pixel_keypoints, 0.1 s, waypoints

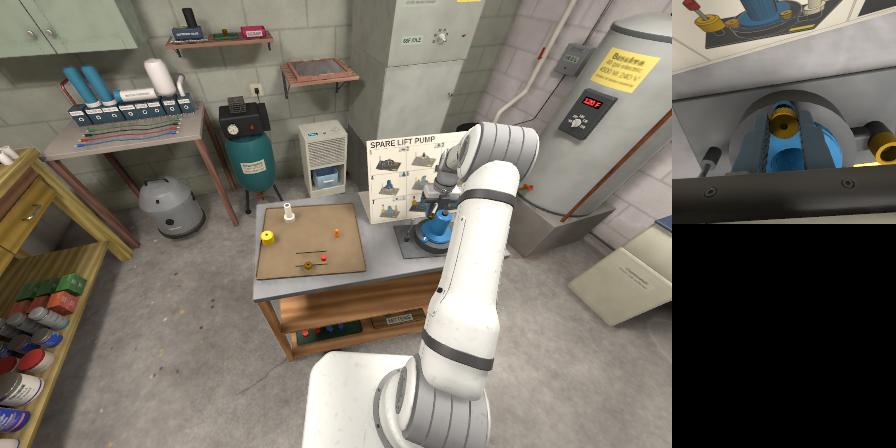R 363 -39 914, 0 69 72, 100 -1 1, 25. Base. Camera 730, 0 -67 -74

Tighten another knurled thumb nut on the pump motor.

R605445499587482502603484496 B501500500
